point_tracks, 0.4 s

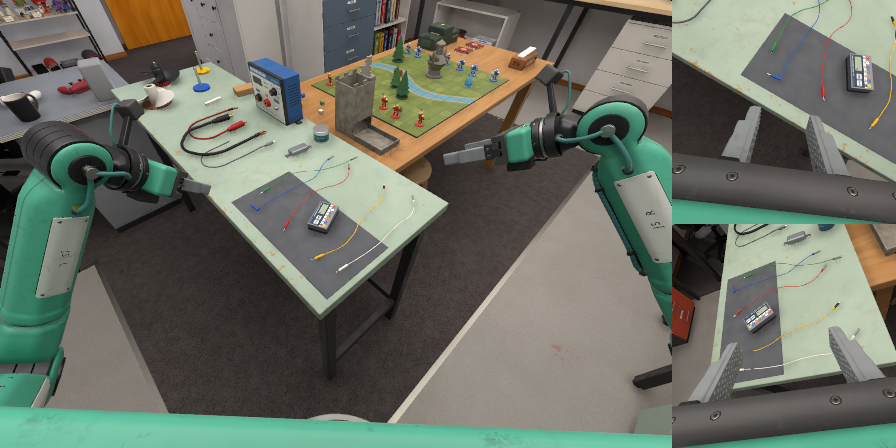R 243 -136 555, -67 1 74, 69 -36 63, 85. L -283 -78 571, 29 4 96, 90 32 -29, 45. Camera 591, 0 -66 -75
0: (534.8, 138.1, 0.466)
1: (448.9, 158.4, 0.523)
2: (471.8, 146.9, 0.588)
10: (134.2, 170.4, 0.457)
11: (204.8, 188.3, 0.562)
12: (179.9, 179.2, 0.581)

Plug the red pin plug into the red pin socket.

0: (463.7, 171.8, 0.483)
1: (393.9, 184.0, 0.568)
2: (432.7, 176.8, 0.614)
10: (200.7, 162.5, 0.515)
11: (248.2, 192.3, 0.619)
12: (223.2, 185.5, 0.636)
